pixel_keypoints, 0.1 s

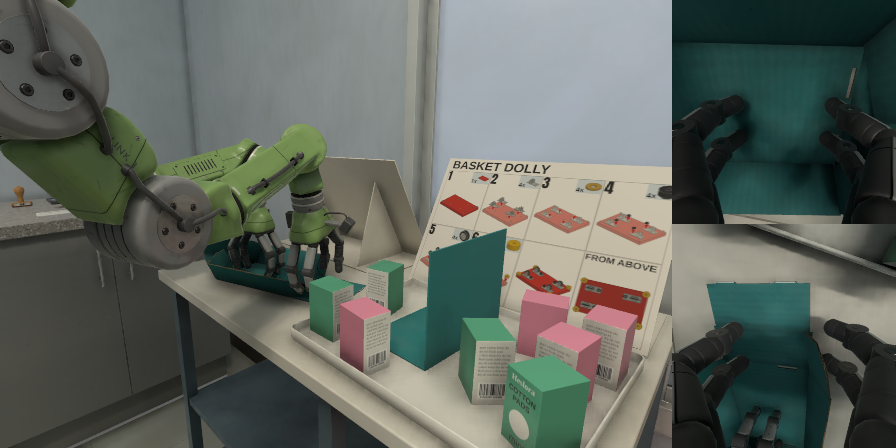R -32 104 757, 12 91 40, -48 41 -77, 72, tips 18 -44 146, 18 44 146, -18 44 146, -18 -44 146. L -185 105 899, 2 97 23, -87 -10 49, 73, tips 19 44 147, 18 -44 147, -18 -44 147, -18 45 147. Base. Camera 320, -1 -97 -23

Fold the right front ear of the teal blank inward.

R467483515491539526467581529t500500500i500500500m500500500r500500500 L417496501406565498434574502t500500500i500502500m500500500r500495500 B500500500
